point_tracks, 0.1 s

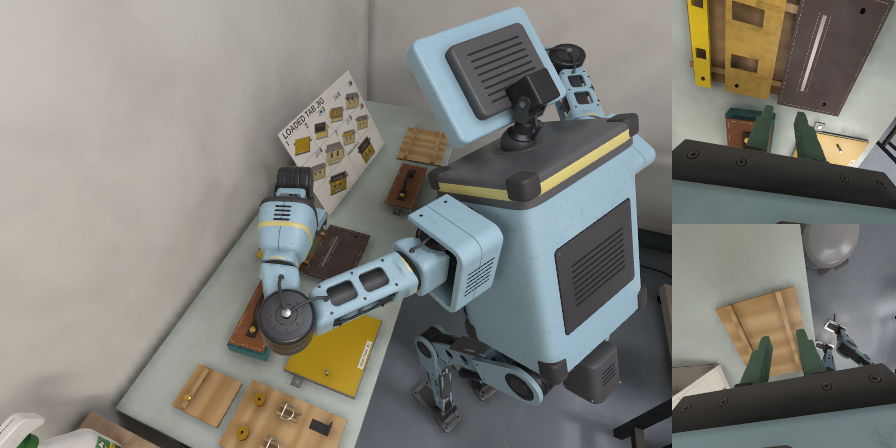R 386 -401 1354, 5 67 74, 93 25 -28, 32. L -78 49 979, 5 67 74, 92 25 -29, 28. Base. Camera 877, -4 -67 -74
0: (449.1, 78.6, 1.265)
1: (435.9, 109.4, 1.361)
2: (450.5, 111.8, 1.346)
10: (299.5, 209.5, 0.890)
11: (313.4, 244.4, 0.972)
12: (296.6, 239.5, 0.985)
base: (0.000, 0.000, 0.000)

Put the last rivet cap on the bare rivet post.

0: (449.0, 78.6, 1.265)
1: (435.9, 109.4, 1.361)
2: (450.5, 111.8, 1.347)
10: (281.8, 222.5, 0.859)
11: (297.5, 257.6, 0.941)
12: (280.4, 252.3, 0.954)
